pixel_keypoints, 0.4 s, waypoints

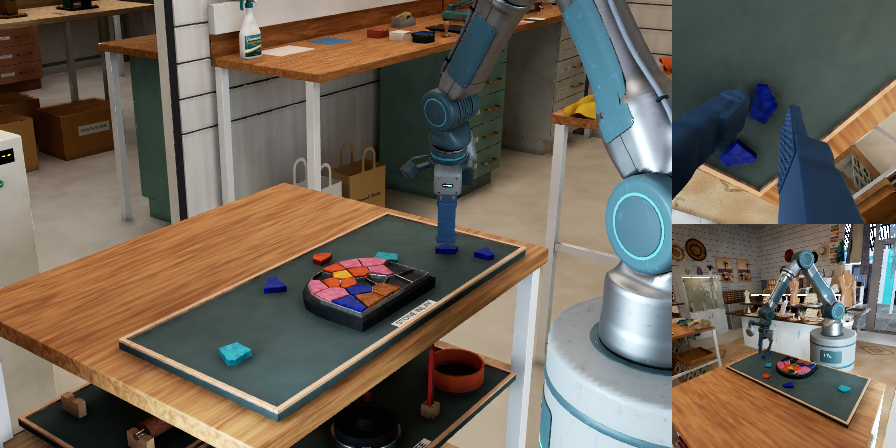R 206 4 1610, 4 83 56, 12 -56 82, 32. Base. Camera 1516, -1 -93 -35

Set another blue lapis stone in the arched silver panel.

R609445508608537507609514507 B500500500
